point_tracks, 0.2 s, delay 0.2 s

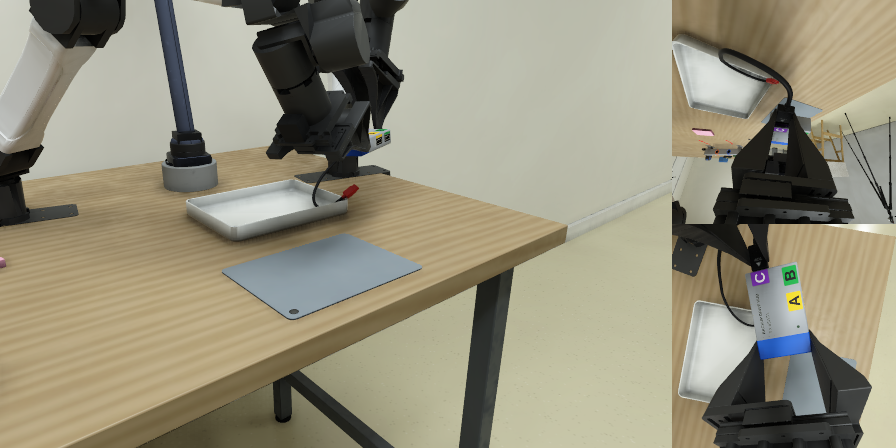R 14 -113 710, 33 64 69, 86 9 -50, 60. L 57 -152 802, -16 98 -11, 85 8 -51, 19. Camera 263, 1 -94 -34
0: (314.7, 69.5, 0.627)
1: (321.1, 142.1, 0.729)
2: (370.8, 142.7, 0.690)
10: (382.3, 55.7, 0.815)
11: (381.9, 127.0, 0.792)
12: (360.1, 127.3, 0.812)

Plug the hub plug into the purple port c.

0: (315.1, 69.0, 0.627)
1: (324.6, 141.7, 0.728)
2: (368.0, 142.2, 0.693)
10: (381.5, 55.0, 0.812)
11: (378.5, 126.8, 0.792)
12: (362.2, 127.0, 0.807)
